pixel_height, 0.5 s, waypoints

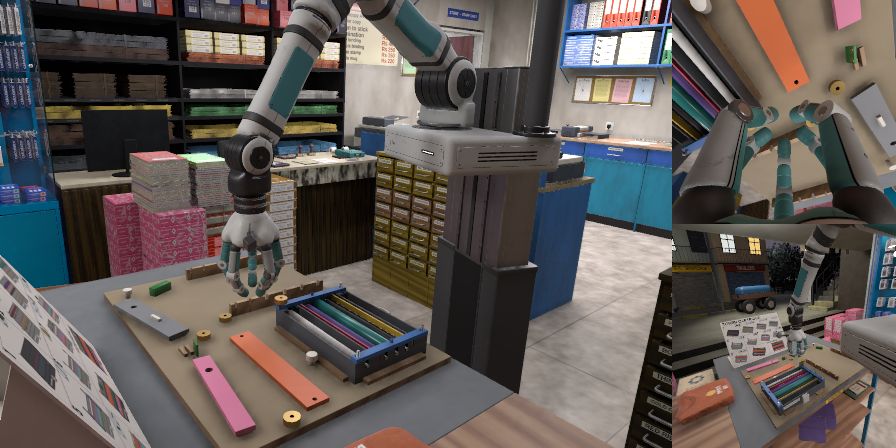R -152 377 878, 0 100 0, -70 0 71, 34, tips 0 -25 146, 23 -8 146, 15 20 146, -15 21 146, -23 -7 146. Base. Camera 485, 1 27 96, 100 -2 0

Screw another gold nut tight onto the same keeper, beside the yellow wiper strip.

R217293101500382500499t500499500i500500501m500500500r500500500l500500500
